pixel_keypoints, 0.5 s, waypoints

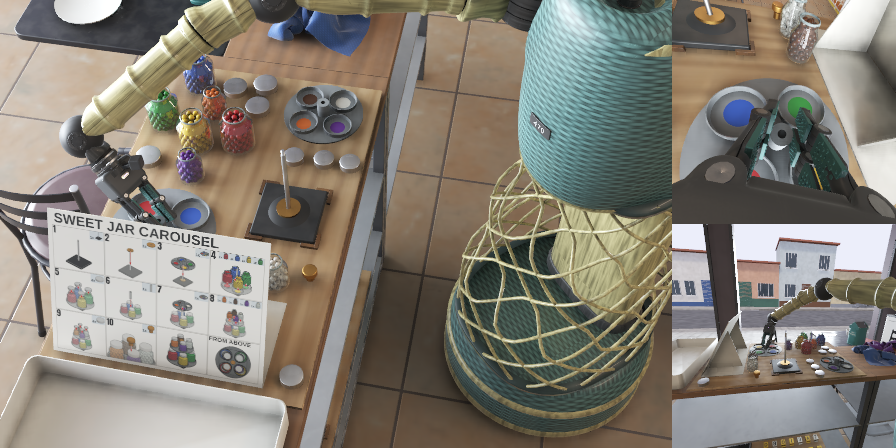R -368 -9 1930, 63 73 27, -56 67 -48, 25. Base. Camera 2388, -3 -60 -80

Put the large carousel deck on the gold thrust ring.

R278404478324461477314477480 B500500500
